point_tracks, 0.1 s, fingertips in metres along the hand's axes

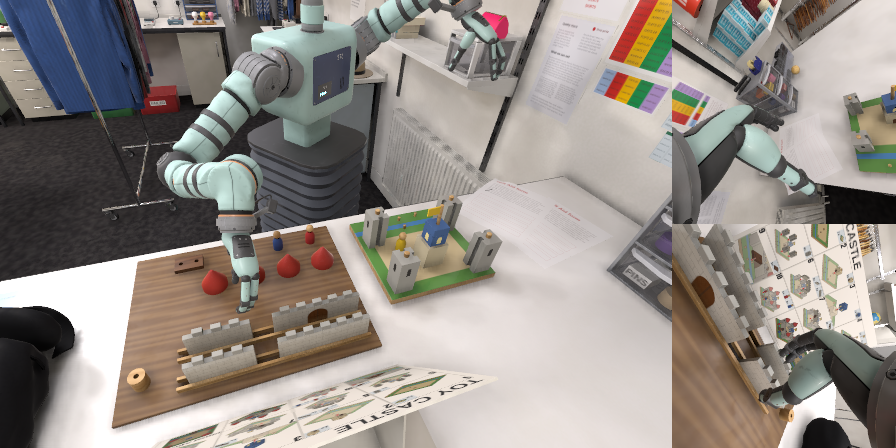R -174 124 597, -32 79 52, 44 61 -66, 53, tips 13 6 104, 18 72 105, 4 72 105. L 313 -350 754, -3 76 65, -82 -39 42, 81, tips 13 10 103, 18 -89 104, 3 -90 105. Base. Camera 1567, 4 -76 -65
0: (251.6, 241.1, 0.535)
1: (234.2, 276.8, 0.622)
2: (244.2, 307.2, 0.573)
3 thumb: (0.013, 0.006, 0.104)
4 index: (0.018, 0.072, 0.105)
5 middle: (0.004, 0.072, 0.105)
10: (489.6, 8.1, 0.676)
11: (450.6, 65.9, 0.775)
12: (494.3, 74.7, 0.733)
13 thumb: (0.013, 0.010, 0.103)
14 index: (0.018, -0.089, 0.104)
15 middle: (0.003, -0.090, 0.105)
base: (0.000, 0.000, 0.000)

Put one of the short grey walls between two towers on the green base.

0: (232.0, 260.7, 0.519)
1: (216.7, 293.7, 0.606)
2: (221.2, 327.4, 0.555)
3 thumb: (0.013, 0.006, 0.105)
5 middle: (0.004, 0.073, 0.105)
10: (489.6, 8.2, 0.676)
11: (450.6, 65.9, 0.775)
12: (494.2, 74.7, 0.733)
